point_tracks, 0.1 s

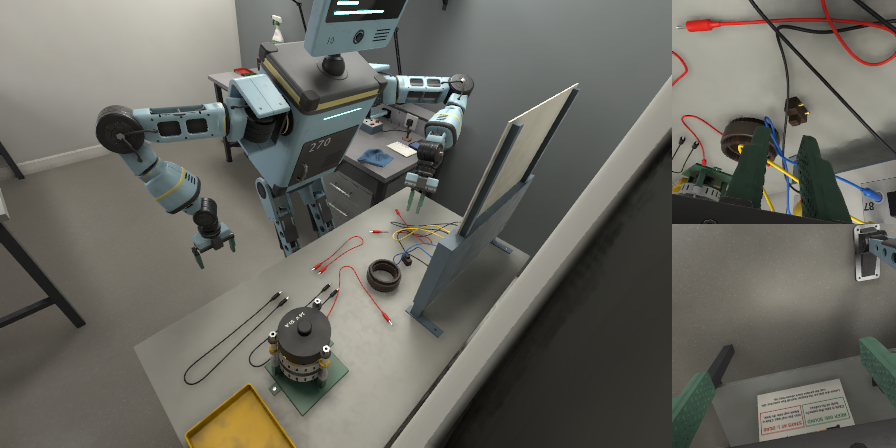R -423 116 1098, -8 73 67, 72 -43 55, 110. L 279 -54 1112, -25 96 14, 94 28 -18, 22. Base. Camera 1563, 9 -75 -66
0: (209.8, 231.4, 1.017)
1: (199.0, 264.7, 1.062)
2: (232.8, 246.9, 1.134)
10: (421.8, 175.6, 1.096)
11: (418.0, 209.7, 1.108)
12: (406.4, 206.6, 1.116)
base: (0.000, 0.000, 0.000)

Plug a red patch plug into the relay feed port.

0: (209.8, 231.3, 1.017)
1: (198.9, 264.6, 1.062)
2: (232.8, 246.9, 1.133)
10: (412.8, 181.4, 1.115)
11: (404.8, 214.2, 1.127)
12: (394.2, 209.7, 1.142)
